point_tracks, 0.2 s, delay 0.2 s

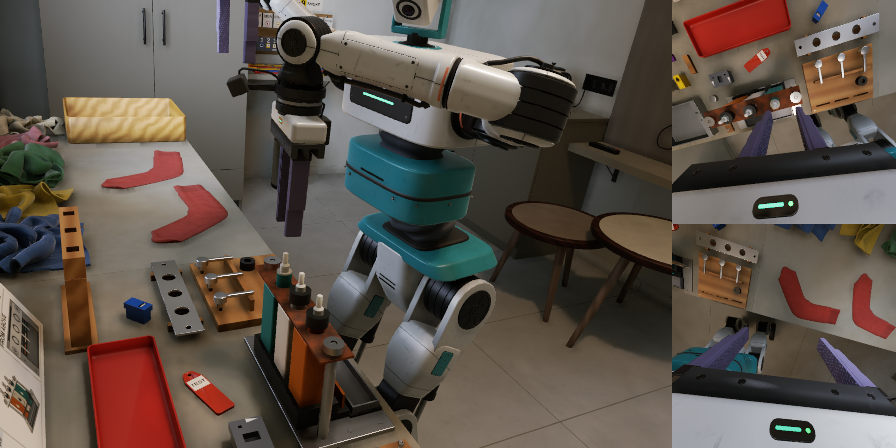R -217 -371 1213, -10 91 40, -54 -39 75, 128. L -71 -5 842, -12 91 40, -31 -42 86, 44. Base. Camera 1362, 10 -91 -40
0: (236.5, -8.7, 1.165)
1: (249.2, 56.8, 1.158)
2: (221.2, 45.9, 1.268)
10: (294.6, 142.1, 0.794)
11: (282.9, 211.2, 0.869)
12: (292.8, 228.6, 0.814)
base: (0.000, 0.000, 0.000)

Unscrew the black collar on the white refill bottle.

0: (236.2, -8.6, 1.165)
1: (248.9, 57.0, 1.158)
2: (221.0, 46.0, 1.268)
10: (308.6, 183.6, 0.738)
11: (298.2, 254.1, 0.813)
12: (303.6, 275.7, 0.756)
